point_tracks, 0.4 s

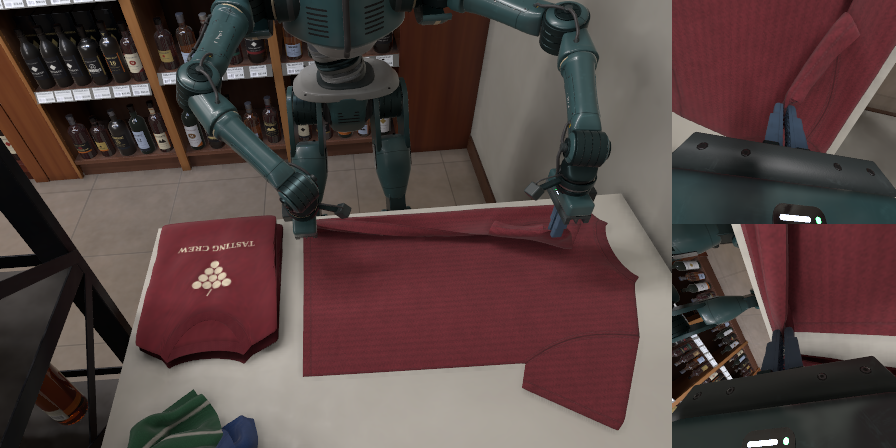R -64 -1 1137, 3 28 96, 8 96 -28, 4. L 454 11 1029, 6 69 72, -4 -72 69, 5. Base. Camera 1678, -6 -68 -73
0: (302.2, 206.2, 1.022)
1: (306.8, 217.4, 1.141)
2: (307.4, 227.5, 1.134)
10: (571.2, 184.9, 0.943)
11: (552.6, 223.7, 1.038)
12: (556.8, 232.6, 1.021)
base: (0.000, 0.000, 0.000)

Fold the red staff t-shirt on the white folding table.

0: (303.2, 219.3, 1.017)
1: (307.4, 227.4, 1.136)
2: (308.0, 236.0, 1.132)
10: (572.7, 210.6, 0.947)
11: (554.4, 247.6, 1.042)
12: (559.0, 257.2, 1.023)
